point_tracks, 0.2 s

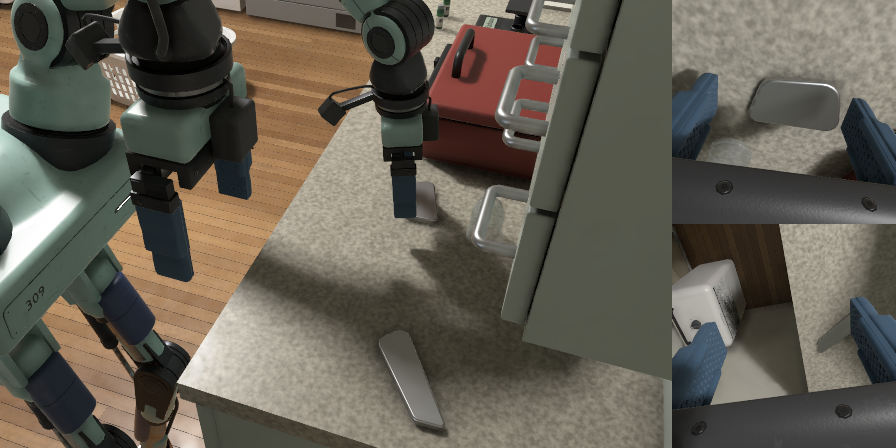R -105 -3 550, -1 75 66, 33 -62 71, 94. L 92 -54 922, 10 75 66, 5 -66 75, 94. Camera 1479, 1 -75 -66
0: (184.2, 89.1, 0.470)
1: (168.9, 266.7, 0.509)
2: (235.6, 178.9, 0.590)
10: (400.0, 106.9, 0.843)
11: (402.1, 158.1, 0.964)
12: (404.1, 210.4, 0.879)

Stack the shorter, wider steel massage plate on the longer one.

0: (184.2, 89.0, 0.470)
1: (168.9, 266.6, 0.509)
2: (235.6, 178.8, 0.590)
10: (405.4, 109.9, 0.861)
11: (406.2, 159.6, 0.983)
12: (409.8, 211.0, 0.898)
